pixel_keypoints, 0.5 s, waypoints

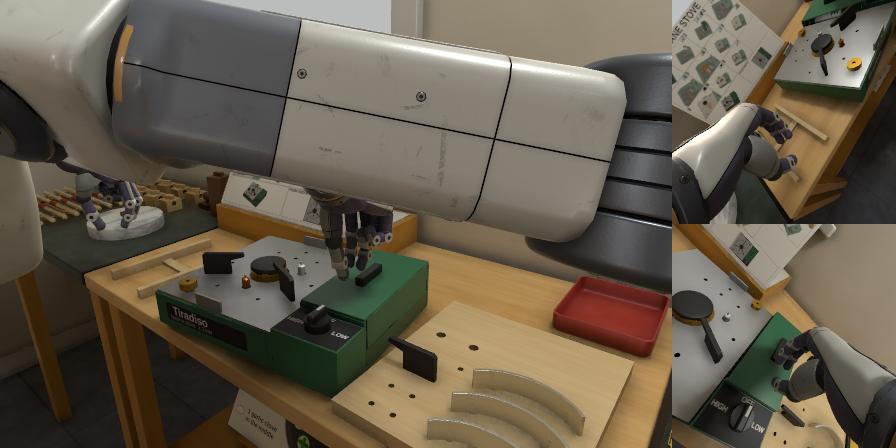R 18 54 636, 5 93 36, 48 -34 81, 18, tips 15 30 125, 23 64 125, 6 63 125, -10 40 66, -21 39 60. L -396 -5 835, 3 94 33, -93 15 -32, 24, tips 15 -28 124, 24 -67 125, 6 -67 125, -10 -40 66, -22 -39 60. Base. Camera 1186, -3 -94 -34

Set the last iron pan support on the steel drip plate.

R581497380573643393588625385t500500500i500501500m500501500r500500500l500500500 L265394501262497499293492501t500500500i500501501m499500500l501500499 B500500500
